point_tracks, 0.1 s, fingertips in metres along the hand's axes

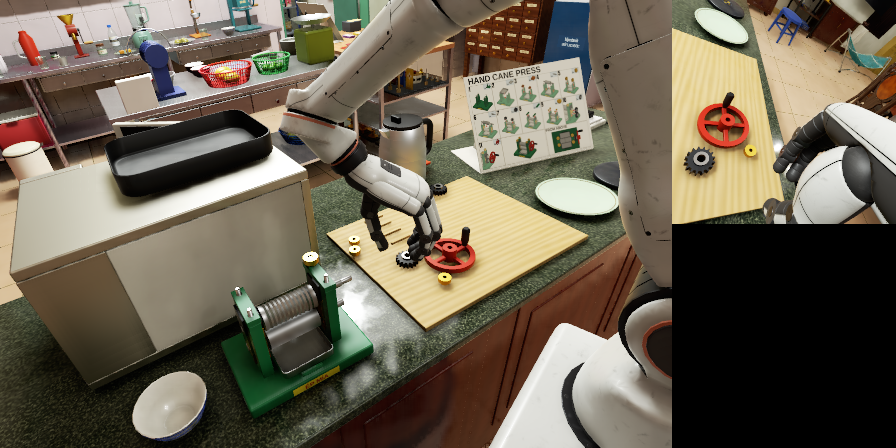R 118 33 771, 8 83 56, 99 -2 -11, 35, tips 21 38 177, 30 94 178, 5 95 178, -18 96 173, -39 99 156. Base. Camera 626, -9 -82 -56
0: (397.4, 184.9, 0.705)
1: (382.5, 240.7, 0.774)
2: (411.7, 240.2, 0.769)
3 thumb: (0.021, 0.038, 0.177)
4 index: (0.030, 0.094, 0.178)
5 middle: (0.005, 0.095, 0.178)
6 ring: (-0.018, 0.096, 0.173)
7 little: (-0.039, 0.099, 0.156)
base: (0.000, 0.000, 0.000)

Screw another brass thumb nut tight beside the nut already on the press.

0: (424.1, 193.1, 0.733)
1: (407.7, 245.0, 0.806)
2: (436.2, 246.5, 0.795)
3 thumb: (0.021, 0.039, 0.177)
5 middle: (0.005, 0.094, 0.178)
